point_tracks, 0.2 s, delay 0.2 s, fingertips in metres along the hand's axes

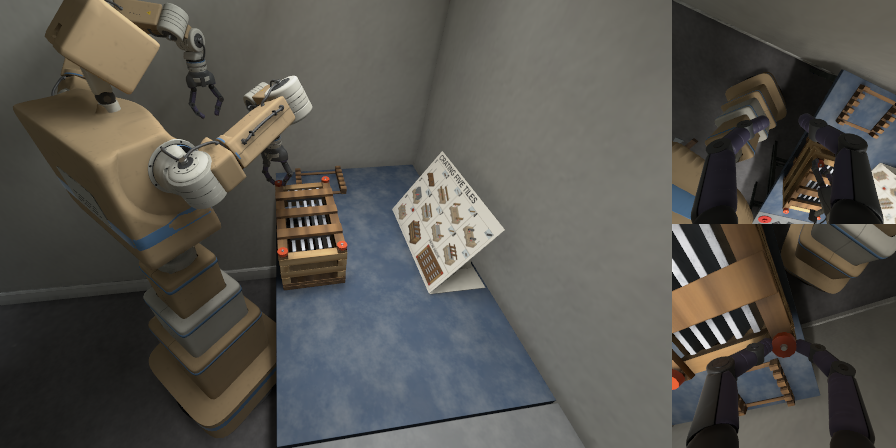R -209 -153 1123, 0 74 68, -98 -15 16, 22, tips 0 -19 146, 0 19 146. L -462 -405 1125, -2 74 67, 84 -36 41, 34, tips 0 26 146, 0 -25 146. Base. Camera 821, 2 -74 -68
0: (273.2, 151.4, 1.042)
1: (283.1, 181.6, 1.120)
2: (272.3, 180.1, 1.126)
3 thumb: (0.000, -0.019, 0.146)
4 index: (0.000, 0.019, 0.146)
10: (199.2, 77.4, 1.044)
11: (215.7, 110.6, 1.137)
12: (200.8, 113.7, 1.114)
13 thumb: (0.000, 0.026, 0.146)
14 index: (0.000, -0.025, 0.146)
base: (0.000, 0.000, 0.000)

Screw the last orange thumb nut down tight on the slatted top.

0: (273.3, 151.3, 1.041)
1: (279.0, 182.7, 1.113)
2: (276.4, 179.0, 1.130)
3 thumb: (0.000, 0.000, 0.138)
4 index: (0.000, -0.009, 0.133)
10: (199.2, 77.5, 1.044)
11: (215.7, 110.7, 1.137)
12: (200.8, 113.8, 1.114)
13 thumb: (0.000, 0.025, 0.145)
